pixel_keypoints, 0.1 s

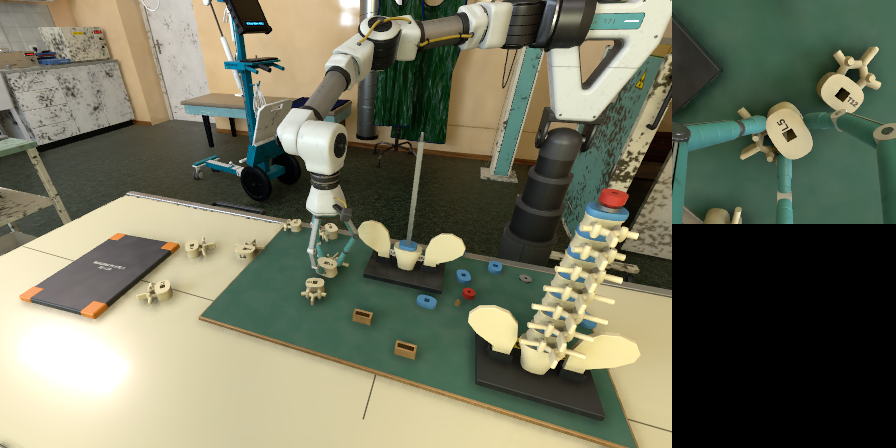R -20 92 785, 1 86 52, -100 1 0, 38, tips 0 -24 199, 24 14 200, -21 12 199. Base. Camera 1253, -1 -86 -52

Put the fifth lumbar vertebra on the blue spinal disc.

R490470471501539469483536478t500509498i485491496m513495497 B500500500
